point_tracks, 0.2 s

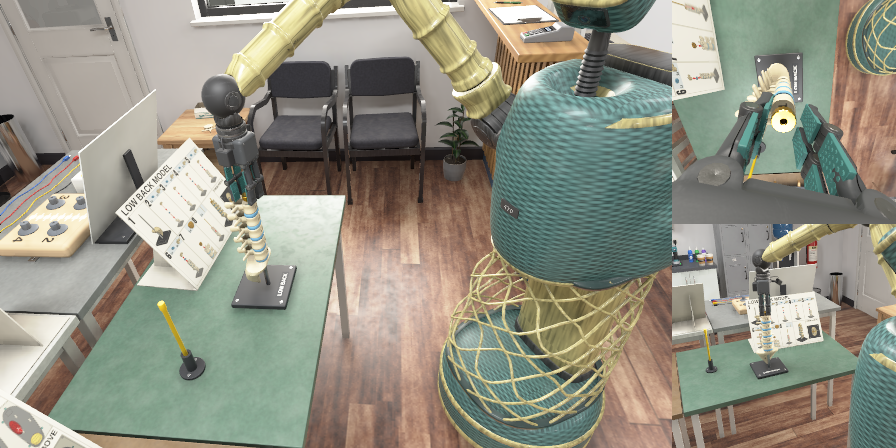R -210 -76 1025, 8 80 60, 89 21 -40, 35. Base. Camera 860, -8 -80 -60
0: (234.6, 144.7, 0.953)
1: (236.4, 188.8, 1.036)
2: (255.3, 193.0, 1.014)
base: (0.000, 0.000, 0.000)

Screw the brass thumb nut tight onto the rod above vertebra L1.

0: (234.3, 144.4, 0.953)
1: (234.3, 190.8, 1.028)
2: (256.9, 190.4, 1.021)
base: (0.000, 0.000, -0.001)
